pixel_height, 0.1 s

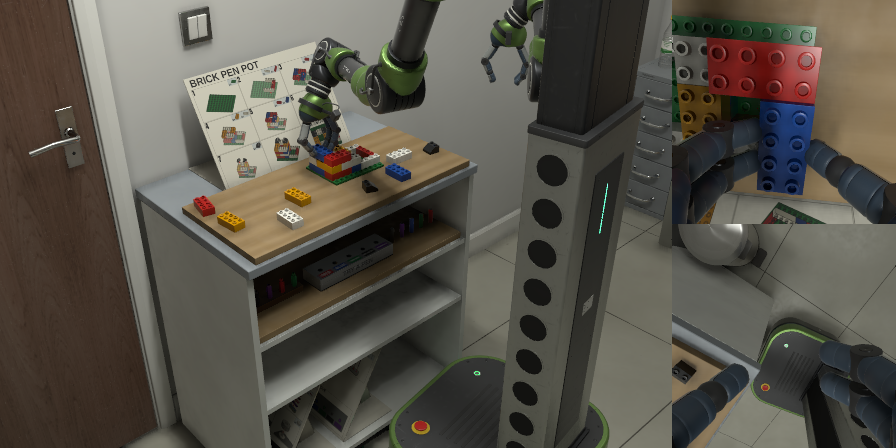R 420 726 1936, 0 100 0, 98 0 -20, 46, tips 0 -32 145, 12 31 147, -12 31 147. L -69 841 1779, 6 100 4, -78 8 -61, 25, tips 0 21 144, 12 -21 146, -12 -21 147. Base. Camera 930, -2 51 86, 100 3 0

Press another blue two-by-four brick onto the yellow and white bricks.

R504076205500500500501t500500500i500501500m500501500 L319147092500500500485t500470485i500527488m500528488 B500500500
